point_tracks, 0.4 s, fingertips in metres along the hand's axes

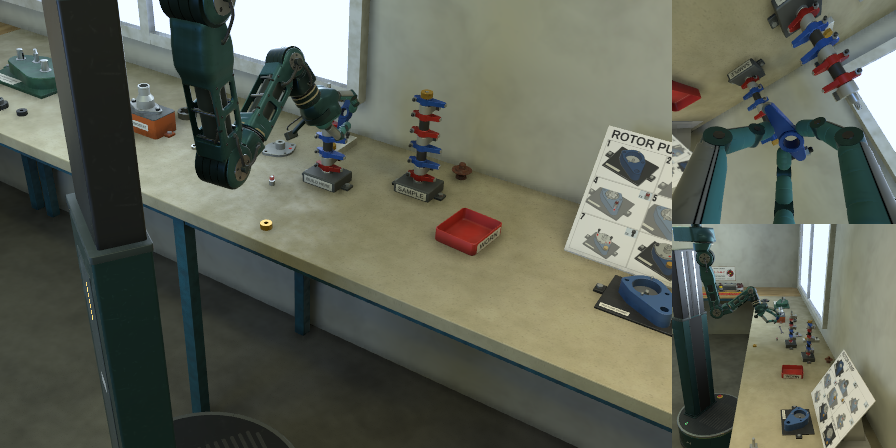R 20 -248 1847, 50 6 87, -15 -98 16, 29, tips 0 -22 150, 21 12 151, -20 11 150. Base. Camera 1037, 2 -85 -53
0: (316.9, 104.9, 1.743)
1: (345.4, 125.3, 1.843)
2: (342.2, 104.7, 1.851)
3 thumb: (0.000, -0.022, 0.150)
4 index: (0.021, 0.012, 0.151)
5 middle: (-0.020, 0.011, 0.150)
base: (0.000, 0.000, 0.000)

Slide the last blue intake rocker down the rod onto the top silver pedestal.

0: (315.8, 76.2, 1.763)
1: (341.4, 98.1, 1.865)
2: (333.3, 87.8, 1.878)
3 thumb: (0.000, -0.020, 0.150)
4 index: (0.007, 0.007, 0.145)
5 middle: (-0.009, 0.011, 0.146)
